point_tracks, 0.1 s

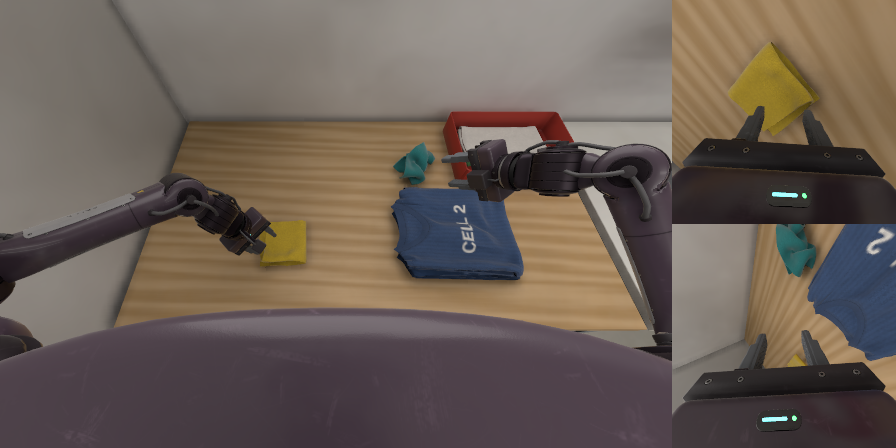R 264 -120 603, -41 -18 89, 41 84 36, 50. L -201 49 734, 21 33 92, -68 72 -10, 55. Base. Head 0 62. Camera 767, 0 -47 -88
0: (502.3, 170.5, 0.496)
1: (447.0, 156.1, 0.591)
2: (454.7, 184.0, 0.615)
10: (239.1, 227.1, 0.623)
11: (252.9, 250.8, 0.730)
12: (272.2, 230.9, 0.738)
base: (0.000, 0.000, 0.000)
head: (0.001, 1.082)

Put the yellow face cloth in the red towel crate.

0: (502.3, 170.6, 0.496)
1: (447.0, 156.2, 0.591)
2: (454.7, 184.1, 0.615)
10: (244.8, 228.4, 0.620)
11: (257.0, 253.3, 0.724)
12: (274.0, 231.1, 0.739)
